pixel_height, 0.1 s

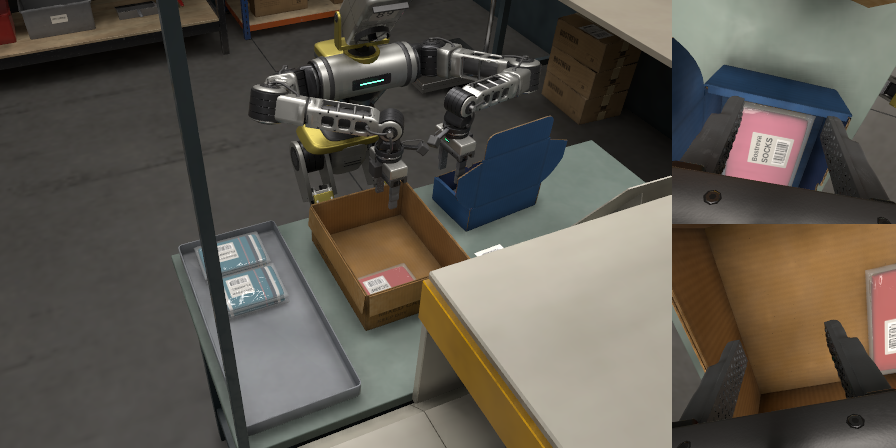R 126 1043 1293, 0 100 0, 42 0 -91, 60. L 299 1041 1391, 0 100 0, -48 0 88, 60. Base. Camera 1200, 0 66 75, 100 0 0

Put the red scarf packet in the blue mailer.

R368201157500502500500 L433176159499500500500 B500500500
